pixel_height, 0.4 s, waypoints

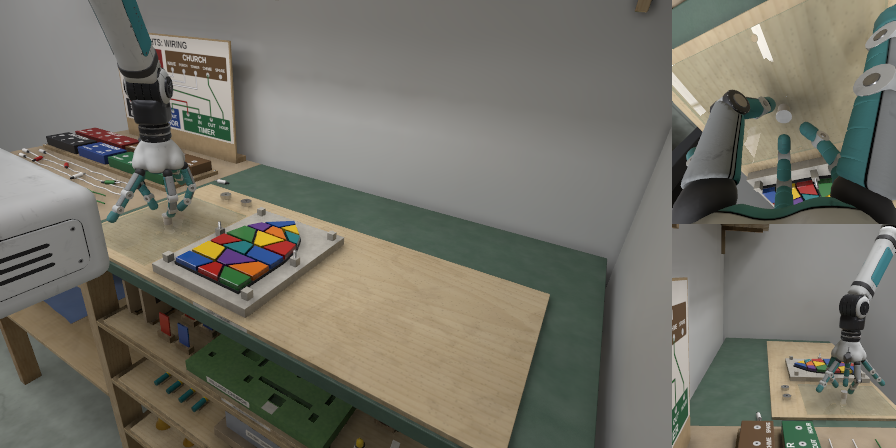R -353 383 832, 0 100 0, 96 0 -28, 43, tips 0 -30 147, 113 -37 129, 17 24 146, -17 24 147, -113 -37 129. Base. Camera 438, 2 44 90, 100 -5 0

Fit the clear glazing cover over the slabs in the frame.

R166213035499500500484t500510500i500500500m496494500r504494500l500501500 B500500500
